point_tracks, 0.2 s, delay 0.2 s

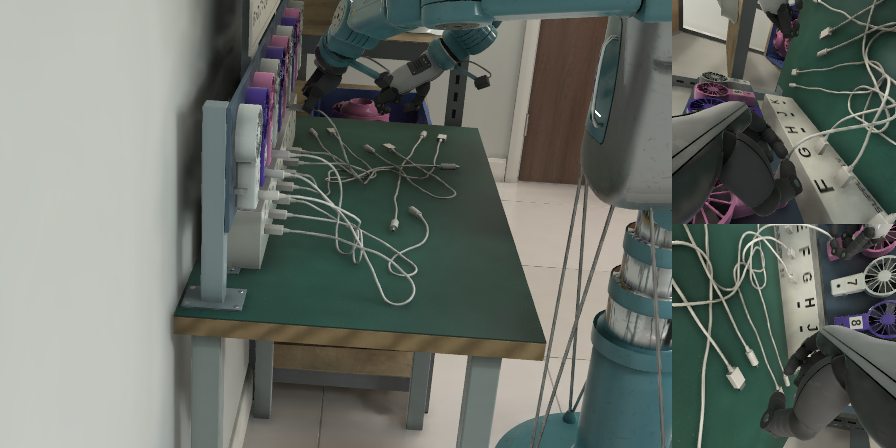R 114 -218 1895, -27 59 76, -90 12 -42, 15, tips 17 26 106, 18 68 107, 7 43 74. L -56 -194 1665, -55 76 34, -4 38 -92, 0, tips 18 -35 106, 19 -55 107, 6 -43 72. Base. Camera 605, 6 -92 -39
0: (413.8, 67.3, 1.804)
1: (401.0, 110.7, 1.902)
2: (385.4, 111.9, 1.888)
3: (0.017, 0.026, 0.106)
4: (0.018, 0.068, 0.107)
5: (0.007, 0.043, 0.074)
10: (341.3, 52.5, 1.624)
11: (302.0, 111.4, 1.656)
12: (302.9, 108.2, 1.675)
13: (0.018, -0.035, 0.106)
14: (0.019, -0.055, 0.107)
15: (0.006, -0.043, 0.072)
base: (0.000, 0.000, 0.000)

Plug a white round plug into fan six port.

0: (413.6, 67.4, 1.804)
1: (401.0, 110.8, 1.903)
2: (385.2, 112.0, 1.888)
4: (0.018, 0.067, 0.107)
5: (0.007, 0.043, 0.073)
10: (340.0, 53.2, 1.623)
11: (300.7, 112.1, 1.655)
12: (301.6, 108.9, 1.673)
13: (0.018, -0.037, 0.104)
14: (0.019, -0.052, 0.105)
15: (0.006, -0.043, 0.069)
